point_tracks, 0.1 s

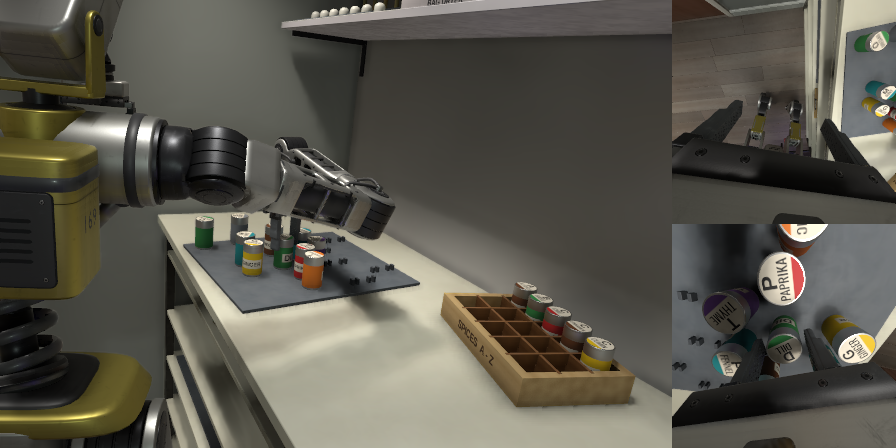R -117 41 1184, -10 96 28, -56 18 -81, 55. L -474 -163 1029, -10 96 27, 99 6 16, 110. Base. Camera 444, 10 -96 -27
0: (287.4, 189.7, 1.150)
1: (293.8, 237.5, 1.214)
2: (272.8, 244.3, 1.154)
10: (95.0, 78.6, 0.996)
11: (131.0, 143.6, 1.040)
12: (61.7, 138.4, 1.019)
base: (0.000, 0.000, 0.000)

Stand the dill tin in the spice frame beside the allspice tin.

0: (287.4, 189.6, 1.150)
1: (291.6, 238.2, 1.207)
2: (275.4, 243.4, 1.160)
